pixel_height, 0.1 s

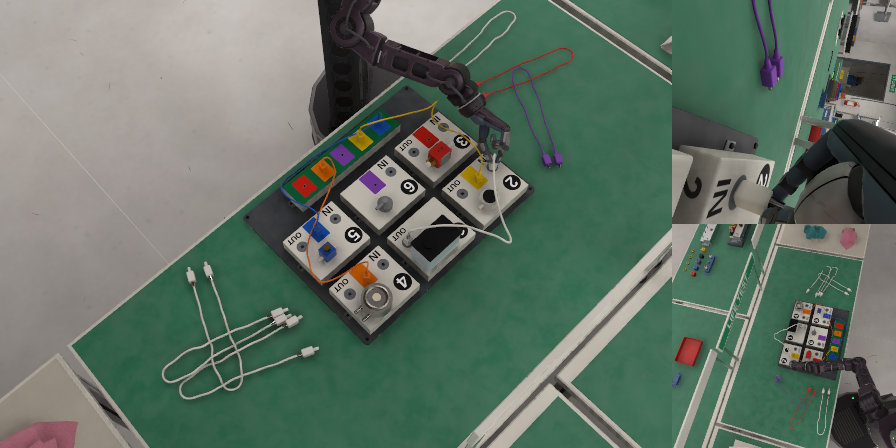R 283 1412 850, -4 61 -80, 100 1 -4, 0, tips 12 31 104, 13 50 106, 5 37 60, -8 34 53, -18 33 48. Base. Camera 1486, -5 90 44, 100 5 0

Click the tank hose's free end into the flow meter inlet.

R492158070502501502503t501495500i500502499m500500500r500500500l500500500
